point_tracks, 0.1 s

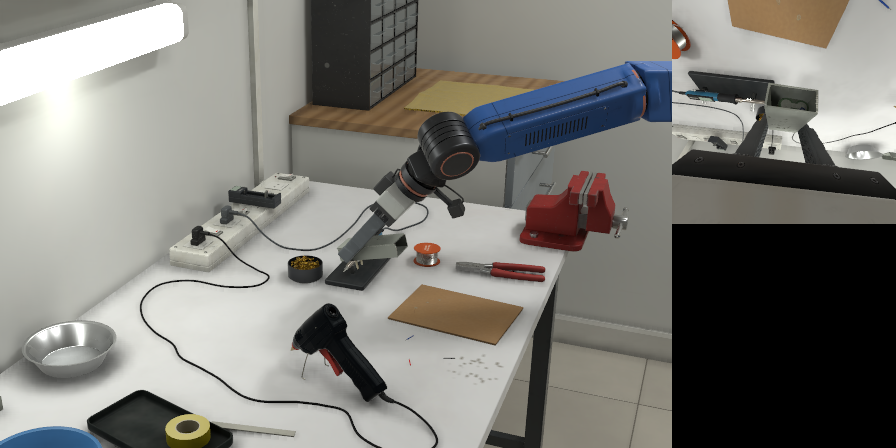R 33 42 1693, -56 63 54, -42 35 -84, 51. Camera 790, 0 -92 -38
0: (392.4, 204.0, 1.628)
1: (360.8, 239.2, 1.723)
2: (344.9, 253.6, 1.663)

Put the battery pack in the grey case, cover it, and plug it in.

0: (379.8, 185.5, 1.661)
1: (351.5, 225.0, 1.751)
2: (338.3, 236.8, 1.699)
